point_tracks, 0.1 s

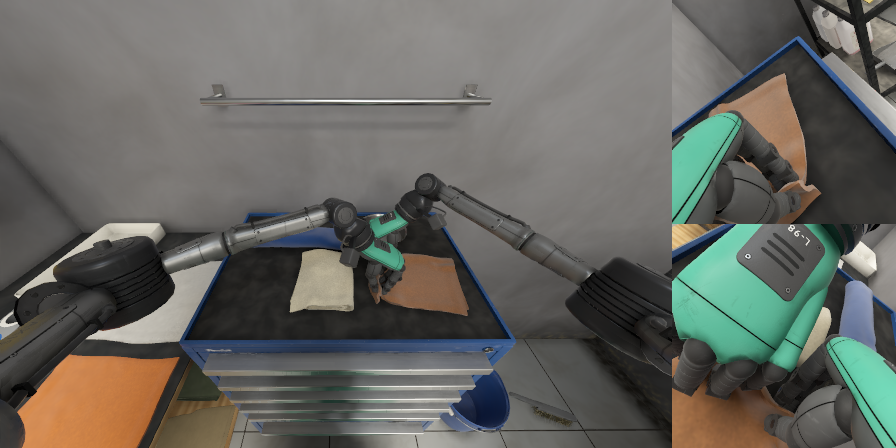R 111 92 595, 1 84 54, -100 1 0, 5, tips 15 31 125, 17 51 125, 4 51 126, -13 48 122, -27 49 109. L 109 150 519, 0 84 54, -100 -1 1, 4, tips 11 -31 125, 19 -50 125, 4 -51 126, -13 -48 122, -27 -48 110. Base. Head 0 36. Camera 580, 0 -79 -61
0: (381.5, 219.2, 0.530)
1: (381.5, 257.7, 0.595)
2: (371.9, 257.7, 0.595)
3: (0.015, 0.031, 0.125)
4: (0.017, 0.051, 0.125)
5: (0.004, 0.051, 0.126)
6: (-0.013, 0.048, 0.122)
7: (-0.027, 0.049, 0.109)
10: (388.5, 247.2, 0.454)
11: (376.7, 287.7, 0.519)
12: (387.2, 287.8, 0.518)
13: (0.011, -0.031, 0.125)
14: (0.019, -0.050, 0.125)
15: (0.004, -0.051, 0.126)
16: (-0.013, -0.048, 0.122)
17: (-0.027, -0.048, 0.110)
base: (0.000, 0.000, 0.000)
head: (-0.001, 0.629)

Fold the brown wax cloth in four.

0: (383.5, 216.0, 0.524)
1: (382.3, 255.2, 0.589)
2: (374.6, 255.2, 0.589)
3: (0.018, 0.058, 0.115)
4: (0.020, 0.035, 0.120)
5: (0.005, 0.044, 0.122)
6: (-0.013, 0.047, 0.121)
10: (391.0, 244.3, 0.448)
11: (379.7, 285.7, 0.513)
12: (388.5, 285.7, 0.513)
13: (0.018, -0.060, 0.115)
14: (0.019, -0.035, 0.120)
15: (0.005, -0.042, 0.122)
16: (-0.012, -0.044, 0.120)
head: (-0.003, 0.629)
